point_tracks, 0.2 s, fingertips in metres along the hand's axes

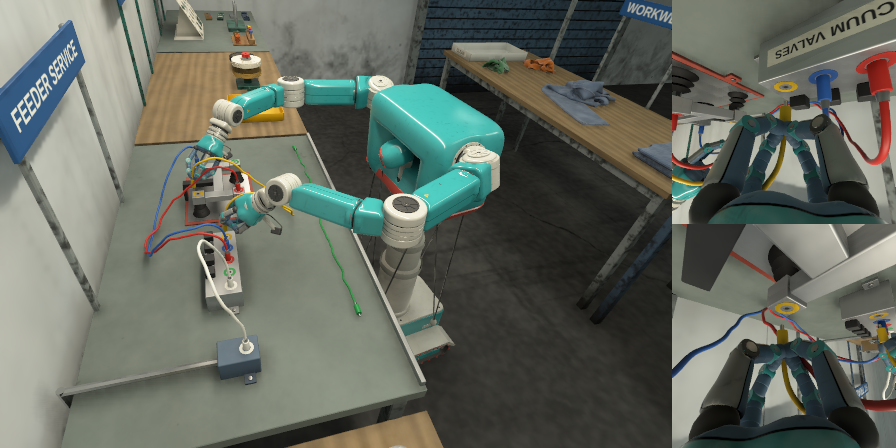R -412 -139 1143, -42 90 -9, 41 11 -91, 0, tips 0 -4 118, 5 0 119, 0 9 122, -11 0 122. L -287 -6 1036, -77 36 53, 24 93 -28, 0, tips 0 4 117, 5 0 117, 0 -9 121, -11 0 121. Base. Camera 782, 7 -77 -63
0: (213.2, 139.8, 1.153)
1: (194.6, 175.8, 1.152)
2: (195.1, 175.8, 1.133)
3 thumb: (0.000, -0.004, 0.118)
4 index: (0.005, 0.000, 0.119)
5 middle: (0.000, 0.009, 0.122)
6 ring: (-0.011, 0.000, 0.122)
10: (257.1, 203.6, 0.972)
11: (228.0, 224.4, 1.033)
12: (226.8, 217.4, 1.039)
13 thumb: (0.000, 0.004, 0.117)
14 index: (0.005, 0.000, 0.117)
15 middle: (0.000, -0.009, 0.121)
16 ring: (-0.011, 0.000, 0.121)
base: (0.000, 0.000, 0.000)

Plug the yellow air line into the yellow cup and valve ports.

0: (213.1, 140.4, 1.154)
1: (195.7, 176.9, 1.155)
2: (196.1, 176.9, 1.137)
3 thumb: (0.000, 0.009, 0.108)
4 index: (-0.019, 0.000, 0.100)
5 middle: (0.000, -0.021, 0.097)
6 ring: (0.019, 0.000, 0.098)
10: (256.4, 205.4, 0.972)
11: (228.1, 225.9, 1.035)
12: (226.8, 218.9, 1.040)
13 thumb: (0.000, -0.014, 0.102)
14 index: (-0.024, 0.000, 0.090)
15 middle: (0.000, 0.025, 0.085)
16 ring: (0.025, 0.000, 0.086)
